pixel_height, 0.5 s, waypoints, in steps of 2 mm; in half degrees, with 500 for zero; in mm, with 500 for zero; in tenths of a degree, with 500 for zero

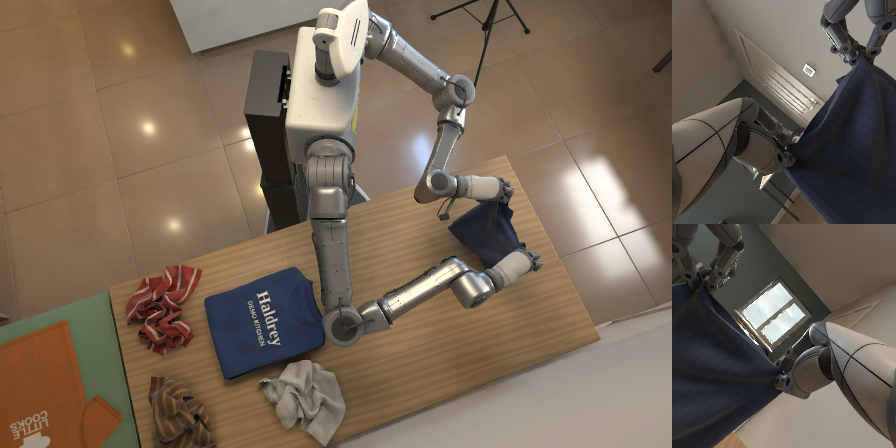R 546 1343 358, 68 72 17, 57 -66 49, 0, tips 17 40 135, 27 53 135, 7 54 136, -11 51 131. L 496 1344 555, 68 72 16, -74 65 18, 2, tips 16 -38 135, 27 -55 136, 6 -58 137, -11 -52 132. Base. Camera 2459, 0 94 33, 100 0 0

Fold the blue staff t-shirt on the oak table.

R534256583t502523491i495488495m499492496r500500500 L508189582500500500498t503476491i495515494m499511495r500501500 B500500500
